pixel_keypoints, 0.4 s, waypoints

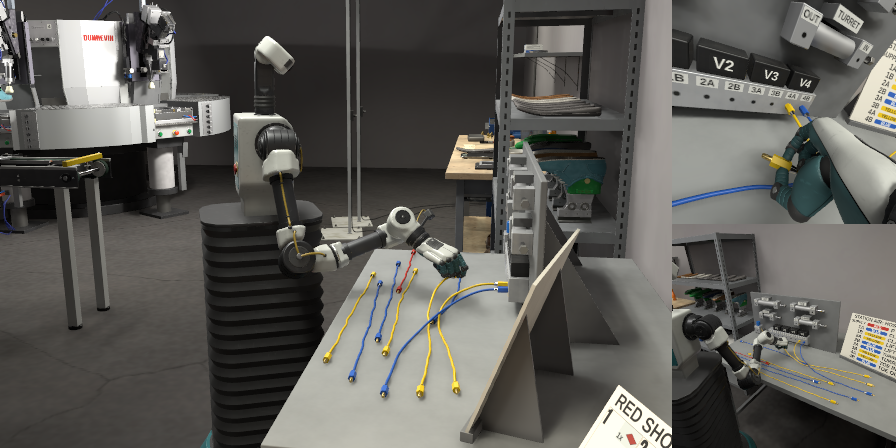R 334 155 1969, 38 89 25, 66 -7 -75, 1, tips 19 35 106, 19 57 107, 7 45 63, -11 43 56, -22 42 51. Base. Camera 651, -1 -97 -22

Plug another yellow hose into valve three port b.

R608525504624583491627583493t503521487i504481489m500500500r500500500l500500500 B500500500
